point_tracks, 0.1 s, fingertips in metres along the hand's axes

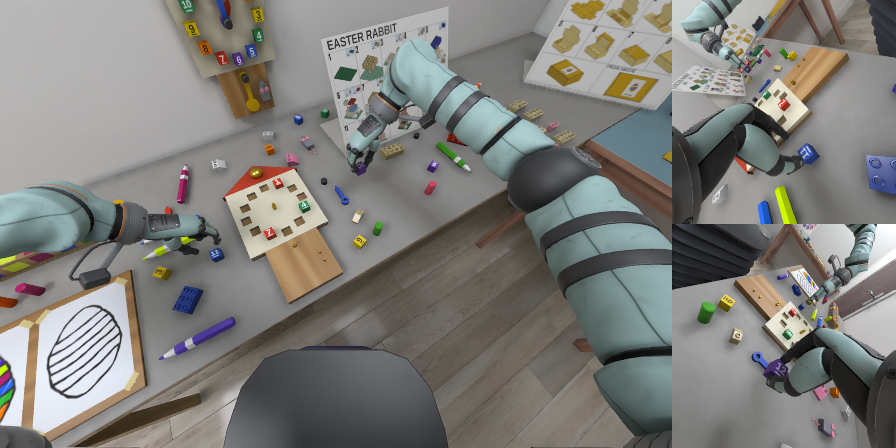R 56 -135 526, 0 49 87, -86 45 -26, 9, tips 13 24 104, 13 53 105, 6 38 53. L -264 44 452, 1 50 87, -87 44 -24, 18, tips 13 -18 104, 13 -61 105, 6 -36 62. Base. Head 0 45. Camera 1236, 0 -50 -87
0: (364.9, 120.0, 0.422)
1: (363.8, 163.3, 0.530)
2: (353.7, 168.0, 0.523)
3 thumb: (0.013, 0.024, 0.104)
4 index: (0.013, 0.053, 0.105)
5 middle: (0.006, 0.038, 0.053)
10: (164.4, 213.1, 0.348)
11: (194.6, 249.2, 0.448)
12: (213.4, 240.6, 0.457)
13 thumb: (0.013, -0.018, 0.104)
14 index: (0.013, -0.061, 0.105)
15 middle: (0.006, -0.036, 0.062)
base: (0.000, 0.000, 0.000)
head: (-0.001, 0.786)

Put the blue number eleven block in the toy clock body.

0: (364.8, 119.7, 0.422)
1: (362.2, 163.8, 0.529)
2: (355.2, 167.1, 0.524)
3 thumb: (0.014, 0.033, 0.102)
4 index: (0.015, 0.044, 0.103)
10: (165.4, 213.7, 0.350)
11: (195.2, 249.5, 0.449)
12: (214.0, 240.9, 0.458)
13 thumb: (0.013, -0.019, 0.104)
14 index: (0.013, -0.060, 0.105)
15 middle: (0.006, -0.037, 0.062)
head: (-0.003, 0.786)
